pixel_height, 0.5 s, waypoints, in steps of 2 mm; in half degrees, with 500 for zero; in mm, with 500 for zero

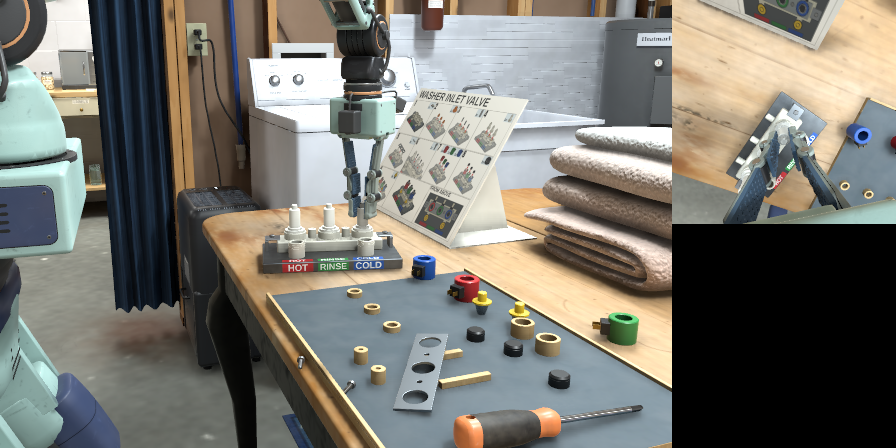R 44 258 1121, 0 100 1, 83 0 -56, 18. Camera 1112, 0 25 97, 100 0 0

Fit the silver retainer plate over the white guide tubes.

R362203429500500500515
